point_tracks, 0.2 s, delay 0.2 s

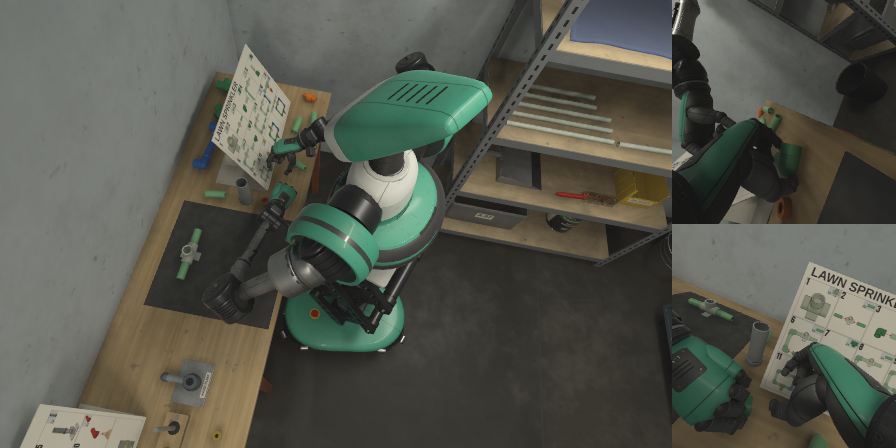R -197 -186 1409, -27 67 69, -96 -25 -13, 24, tips 15 20 124, 15 74 126, 7 44 74, -10 40 66, -22 39 59. L -189 -92 1453, -32 -4 95, -61 78 -17, 23, tips 15 -20 124, 15 -73 125, 6 -44 68, -10 -40 60, -21 -40 55. Base. Camera 1305, 7 -42 -90
0: (284.3, 140.6, 1.326)
1: (284.0, 170.6, 1.412)
2: (271.4, 167.1, 1.406)
3: (0.015, 0.020, 0.124)
4: (0.015, 0.074, 0.126)
5: (0.007, 0.044, 0.074)
6: (-0.010, 0.040, 0.066)
7: (-0.022, 0.039, 0.059)
10: (288.9, 196.4, 1.339)
11: (278.0, 201.8, 1.449)
12: (285.6, 192.5, 1.456)
13: (0.015, -0.020, 0.124)
14: (0.015, -0.073, 0.125)
15: (0.006, -0.044, 0.068)
16: (-0.010, -0.040, 0.060)
17: (-0.021, -0.040, 0.055)
base: (0.000, 0.000, 0.000)

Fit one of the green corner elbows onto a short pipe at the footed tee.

0: (284.2, 140.6, 1.326)
1: (283.9, 170.6, 1.412)
2: (271.4, 167.1, 1.406)
6: (-0.010, 0.041, 0.065)
7: (-0.021, 0.039, 0.059)
10: (288.6, 190.9, 1.306)
11: (278.7, 195.2, 1.418)
12: (283.8, 189.0, 1.423)
13: (0.015, -0.033, 0.122)
14: (0.016, -0.061, 0.123)
15: (0.006, -0.044, 0.064)
16: (-0.010, -0.041, 0.057)
17: (-0.021, -0.040, 0.053)
